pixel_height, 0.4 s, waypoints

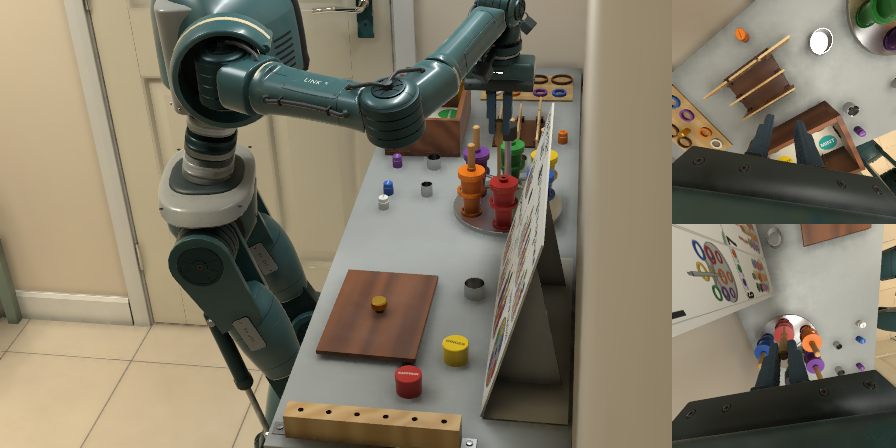R 214 786 1589, -1 100 0, -97 -1 23, 12. L 250 868 1968, 0 100 0, -84 0 -55, 29. Base. Camera 1009, -4 52 86, 100 8 0

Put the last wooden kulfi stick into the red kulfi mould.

R502120224500500499488 L491078141 B500500500
